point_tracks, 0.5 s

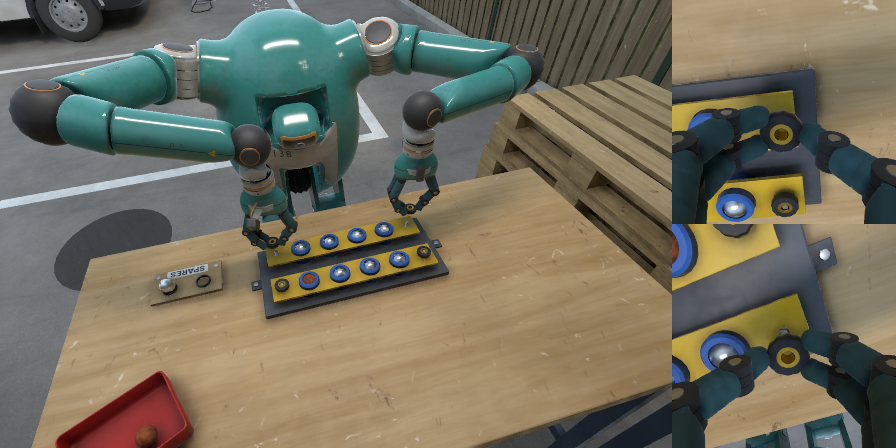R -136 34 781, 5 71 70, -100 0 7, 20, tips 0 -18 145, 12 20 147, -12 19 146. L 173 -42 831, 6 71 70, 100 -10 2, 20, tips 0 19 145, 12 -18 146, -12 -18 146. Base. Camera 1493, -5 -71 -70
0: (261.6, 196.3, 0.697)
1: (281.4, 238.8, 0.779)
2: (263.1, 238.7, 0.782)
3: (0.000, -0.018, 0.145)
4: (0.012, 0.020, 0.147)
5: (-0.012, 0.019, 0.146)
10: (415.2, 161.3, 0.747)
11: (418.7, 203.9, 0.831)
12: (401.6, 205.6, 0.831)
13: (0.000, 0.019, 0.145)
14: (0.012, -0.018, 0.146)
15: (-0.012, -0.018, 0.146)
base: (0.000, 0.000, 0.000)

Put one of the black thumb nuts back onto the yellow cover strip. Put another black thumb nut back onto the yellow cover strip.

0: (263.6, 201.3, 0.703)
1: (279.8, 242.9, 0.786)
2: (268.2, 243.1, 0.788)
3: (0.000, -0.009, 0.142)
4: (0.012, 0.012, 0.144)
5: (-0.012, 0.012, 0.144)
10: (412.7, 171.2, 0.747)
11: (412.6, 212.4, 0.833)
12: (402.9, 215.2, 0.828)
13: (0.000, 0.002, 0.138)
14: (0.012, -0.004, 0.141)
15: (-0.012, -0.004, 0.141)
